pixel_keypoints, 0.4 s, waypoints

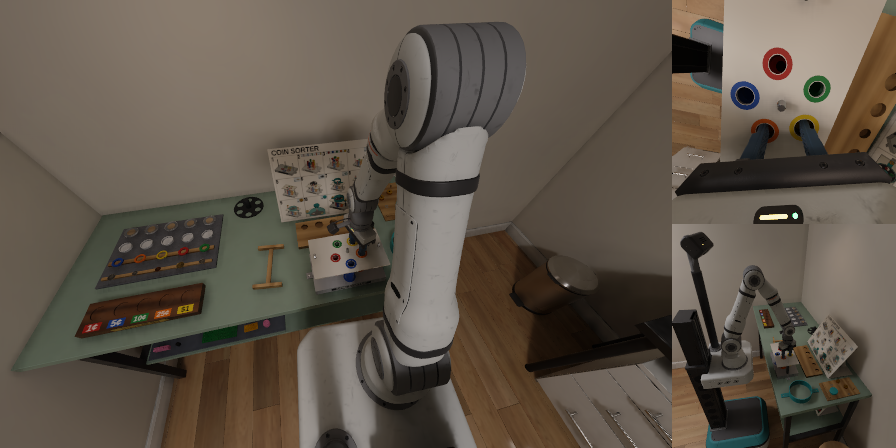R 70 76 751, 1 64 77, -50 -66 56, 44. Base. Camera 748, 0 -64 -77

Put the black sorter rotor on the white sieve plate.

R521494486525539488514519488 B500500500
